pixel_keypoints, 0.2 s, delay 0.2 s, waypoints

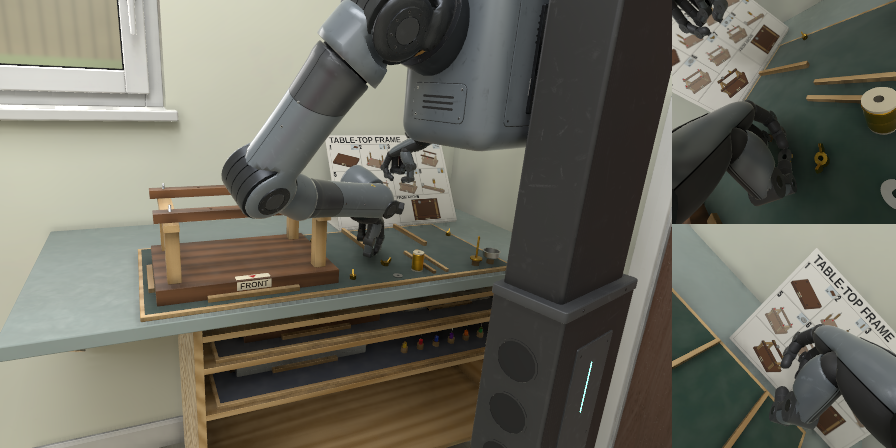R 176 -119 1332, -4 95 29, -59 -26 76, 13, tips 18 26 108, 26 67 109, 6 44 75, -13 40 66. L 88 75 1165, -5 95 29, -27 27 -92, 6, tips 17 -29 107, 25 -60 109, 6 -44 66, -13 -42 59. Base. Camera 432, 4 -96 -29

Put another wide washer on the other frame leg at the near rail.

R564372500566437497556433502t500500500i500500500m500500499r500500500 L534429475529504478531500472t501498499i500504498m500500500r500500500 B500500500
